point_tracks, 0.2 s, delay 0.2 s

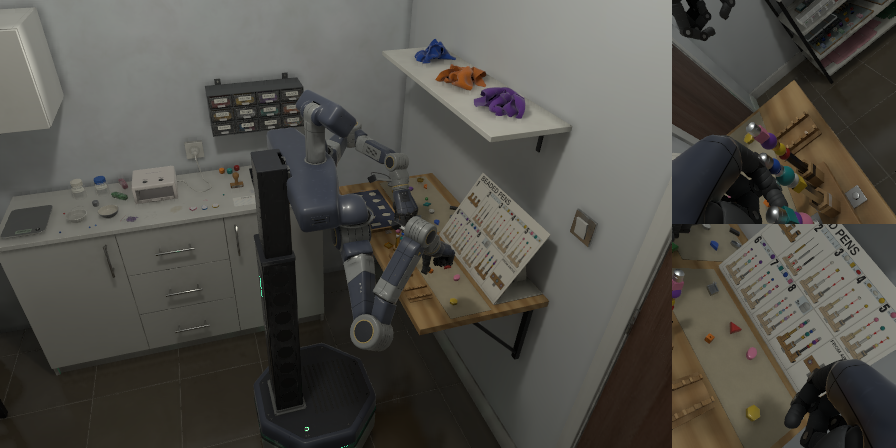R 295 138 1551, 0 82 57, 70 -41 59, 13, tips 17 27 106, 18 66 108, 6 43 74, -10 40 66, -21 39 59. L 233 13 1846, 0 83 56, -26 -54 80, 3, tips 18 -33 107, 18 -57 108, 7 -45 63, -10 -43 56, -22 -42 51. Base. Camera 2062, 0 -82 -57
0: (435.8, 236.6, 1.482)
1: (428.2, 270.7, 1.541)
2: (434.5, 265.8, 1.561)
3: (0.017, 0.027, 0.106)
4: (0.018, 0.066, 0.108)
5: (0.006, 0.043, 0.074)
6: (-0.010, 0.040, 0.066)
7: (-0.021, 0.039, 0.059)
10: (401.4, 198.2, 1.779)
11: (397.8, 224.8, 1.855)
12: (400.1, 228.2, 1.837)
13: (0.018, -0.033, 0.107)
14: (0.018, -0.057, 0.108)
15: (0.007, -0.045, 0.063)
16: (-0.010, -0.043, 0.056)
17: (-0.022, -0.042, 0.051)
base: (0.000, 0.000, 0.000)

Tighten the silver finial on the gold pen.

0: (435.7, 236.6, 1.482)
1: (428.1, 270.7, 1.541)
2: (434.4, 265.8, 1.560)
5: (0.006, 0.044, 0.073)
10: (400.8, 199.0, 1.777)
11: (397.9, 225.6, 1.852)
12: (398.8, 228.8, 1.836)
13: (0.016, -0.050, 0.097)
14: (0.023, -0.039, 0.094)
16: (-0.011, -0.042, 0.056)
